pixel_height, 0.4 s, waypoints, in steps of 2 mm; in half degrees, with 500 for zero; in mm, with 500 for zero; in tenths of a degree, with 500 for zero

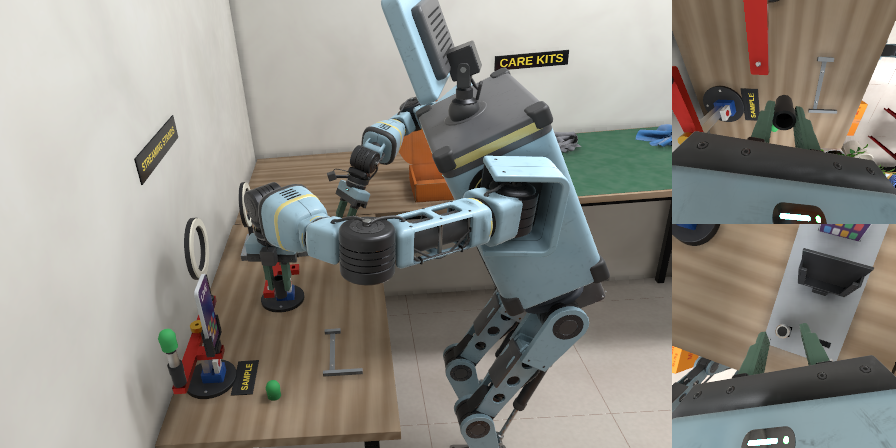R -54 818 1545, -40 89 -22, -50 -1 87, 44. L -192 711 1073, 1 100 0, 98 -1 -19, 26. Base. Camera 1703, -4 47 88, 100 9 0

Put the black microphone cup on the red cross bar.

R341222443 L266265507500454501474 B500500500
